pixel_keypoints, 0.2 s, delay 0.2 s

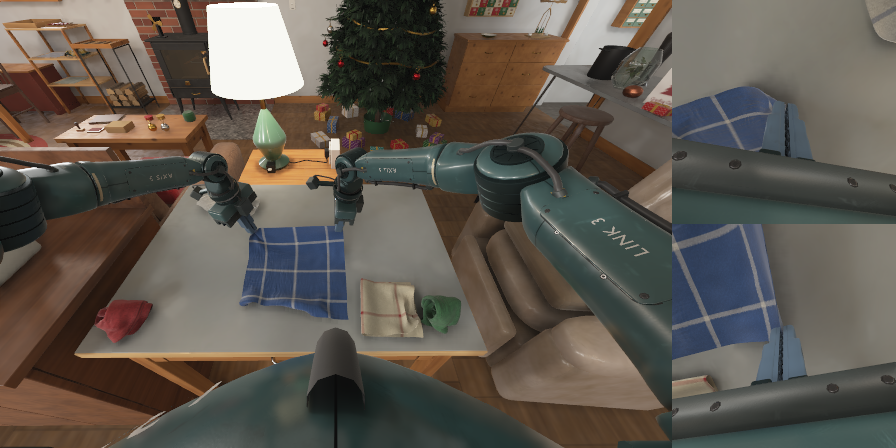R 8 6 684, -14 63 76, -1 -77 64, 2. L -236 11 683, 18 64 75, 40 -74 53, 2. Base. Head 0 45. Camera 1320, 0 -71 -71

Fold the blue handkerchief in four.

R509454502502507499502494507 L394457504418497508412509502 B500500500
